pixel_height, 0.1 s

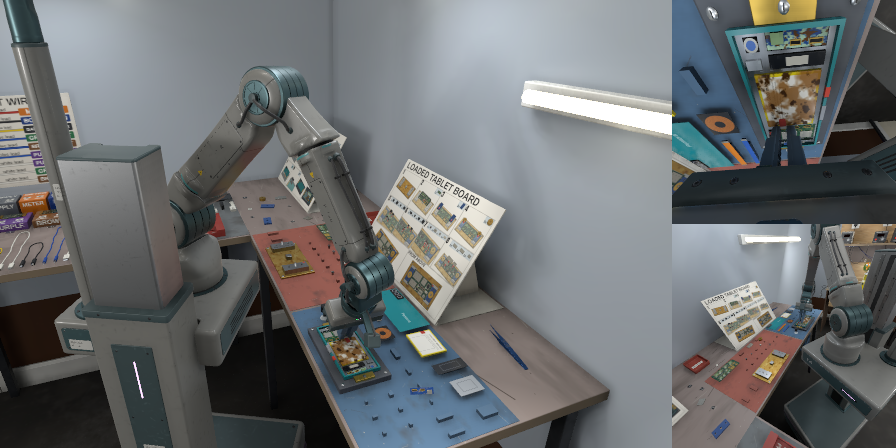R 17 603 782, -17 88 44, -93 -1 -36, 7. Base. Camera 636, 0 41 91, 100 0 0

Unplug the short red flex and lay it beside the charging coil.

R344331033500500500498 B500500500
